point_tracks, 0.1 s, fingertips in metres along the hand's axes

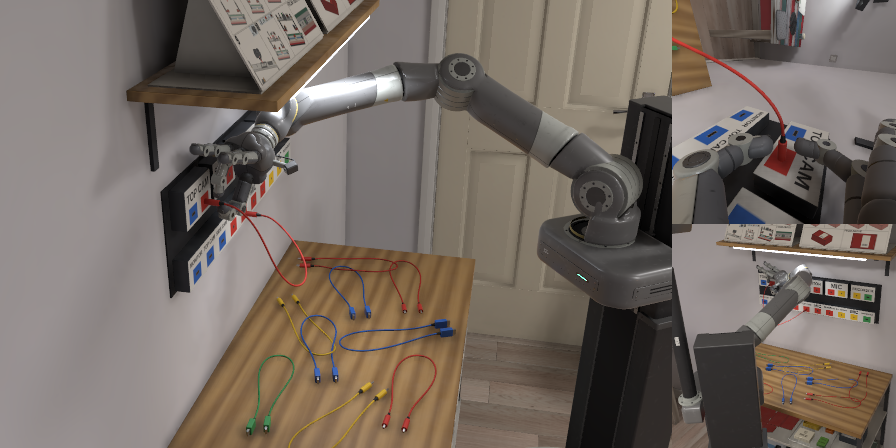R -226 -42 1558, -39 71 -59, -7 -66 -75, 24, tips 0 -25 158, 30 121 160, 0 22 160, -30 123 159. Base. Camera 1852, 1 -91 -42
0: (246.5, 160.4, 1.629)
1: (220.1, 209.1, 1.574)
2: (216.1, 193.4, 1.541)
3 thumb: (0.000, -0.025, 0.158)
4 index: (0.030, 0.121, 0.160)
5 middle: (0.000, 0.022, 0.160)
6 ring: (-0.030, 0.123, 0.159)
base: (0.000, 0.000, 0.000)

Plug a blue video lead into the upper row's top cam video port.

0: (247.6, 158.0, 1.633)
1: (221.4, 206.5, 1.579)
2: (217.4, 190.8, 1.546)
4 index: (0.030, 0.125, 0.157)
6 ring: (-0.030, 0.125, 0.157)
